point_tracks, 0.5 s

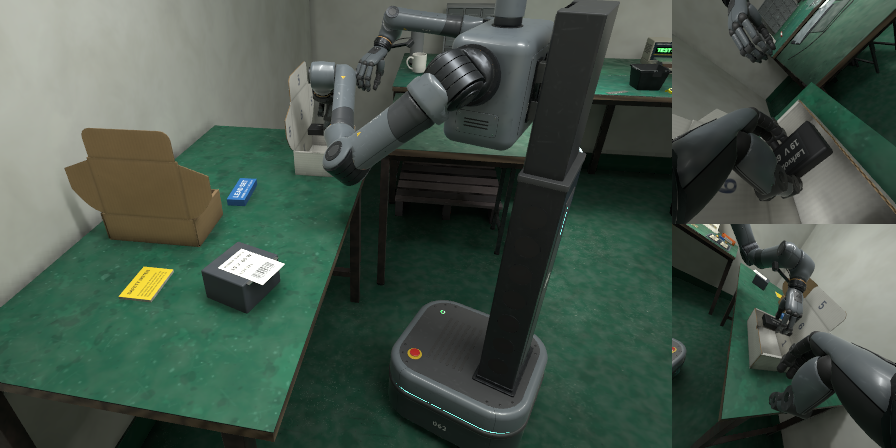R 123 -487 1659, -9 90 42, -67 26 -70, 31, tips 17 23 123, 26 70 125, 6 71 125, -15 71 121. L -24 -309 1502, -11 82 56, -19 54 -82, 49, tips 17 -12 124, 26 -77 125, 6 -77 125, -14 -43 57. Base. Camera 662, -2 -84 -54
0: (374.2, 49.4, 1.608)
1: (374.3, 85.0, 1.677)
2: (365.4, 85.7, 1.641)
3: (0.017, 0.023, 0.123)
4: (0.026, 0.070, 0.125)
5: (0.006, 0.071, 0.125)
6: (-0.015, 0.071, 0.121)
10: (331.4, 89.7, 1.434)
11: (325.3, 130.4, 1.474)
12: (329.6, 122.5, 1.530)
13: (0.017, -0.012, 0.124)
14: (0.026, -0.077, 0.125)
15: (0.006, -0.077, 0.125)
16: (-0.014, -0.043, 0.057)
base: (0.000, 0.000, 0.000)

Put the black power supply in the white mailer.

0: (374.3, 49.4, 1.608)
1: (374.4, 84.9, 1.676)
2: (365.5, 85.7, 1.641)
5: (0.006, 0.070, 0.125)
10: (332.3, 86.4, 1.477)
11: (326.7, 125.2, 1.523)
12: (329.8, 119.2, 1.568)
13: (0.019, -0.032, 0.121)
14: (0.025, -0.065, 0.123)
15: (0.006, -0.067, 0.122)
16: (-0.013, -0.043, 0.056)
